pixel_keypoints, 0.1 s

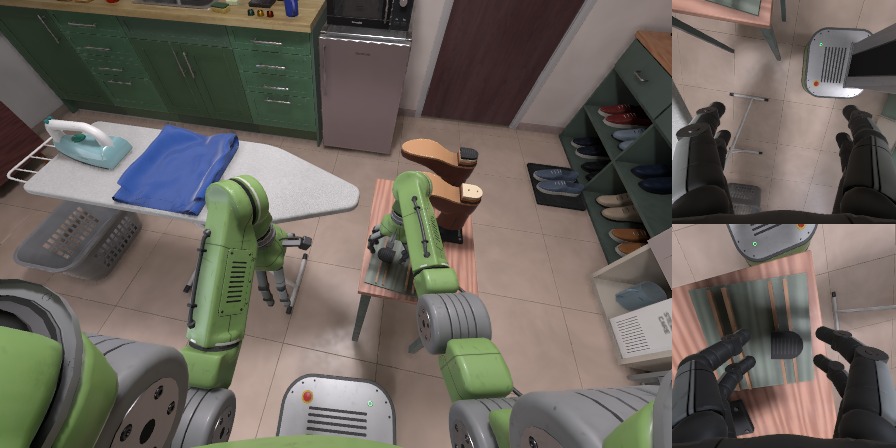R 160 81 835, -8 65 75, -91 -35 21, 72, tips 18 -44 146, 18 44 146, -18 44 146, -18 -44 146. L -119 105 636, 13 54 83, -7 84 -54, 126, tips 18 74 147, 18 -74 147, -18 -74 147, -18 74 147. Base. Camera 811, 0 -56 -83

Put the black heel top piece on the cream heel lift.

R559500521565551509534531515t500500500i500500500m500500500r500500500 L430529500
